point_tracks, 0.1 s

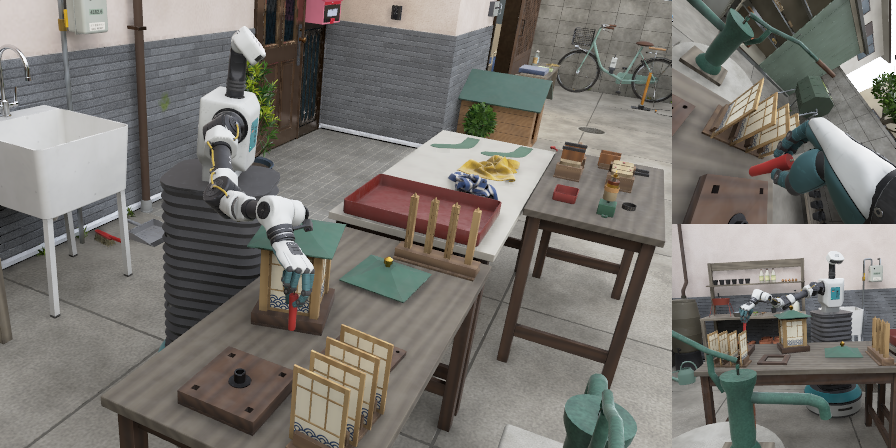R -97 179 1470, -16 98 8, 70 17 -70, 15, tips 15 28 125, 24 57 126, 6 60 125, -9 38 59, -21 40 54. Base. Camera 1758, 8 -91 -40
0: (301.4, 249.2, 1.460)
1: (288.9, 297.4, 1.482)
2: (298.6, 301.2, 1.457)
3: (0.015, 0.028, 0.125)
4: (0.024, 0.057, 0.126)
5: (0.006, 0.060, 0.125)
6: (-0.009, 0.038, 0.059)
7: (-0.021, 0.040, 0.054)
base: (0.000, 0.000, 0.000)

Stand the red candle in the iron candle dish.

0: (282.7, 267.5, 1.461)
1: (271.8, 316.0, 1.479)
2: (276.9, 318.5, 1.464)
3: (0.017, 0.039, 0.123)
4: (0.023, 0.052, 0.124)
5: (0.006, 0.057, 0.124)
6: (-0.009, 0.038, 0.058)
7: (-0.020, 0.040, 0.054)
